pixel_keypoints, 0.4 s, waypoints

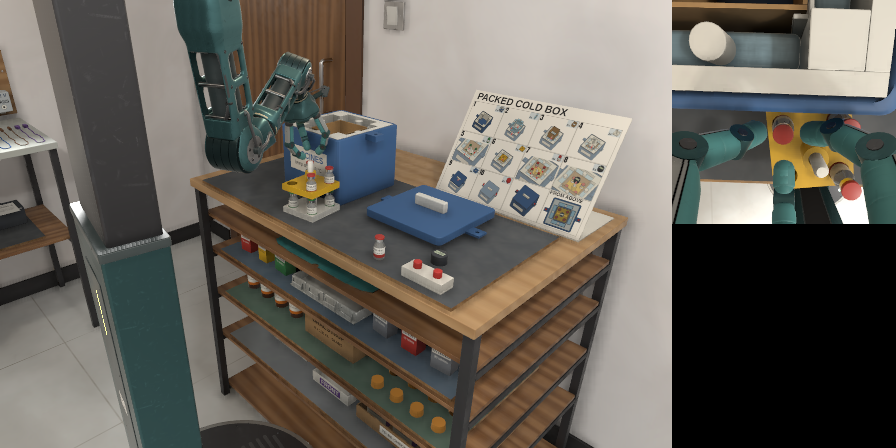R -69 -189 1344, 18 79 58, 27 53 -80, 32, tips 0 -25 152, 21 12 152, -21 12 152. Base. Camera 1438, 0 -90 -44

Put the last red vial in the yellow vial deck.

R476312454482376456487390448t500500500i500500500m500501500 B500500500
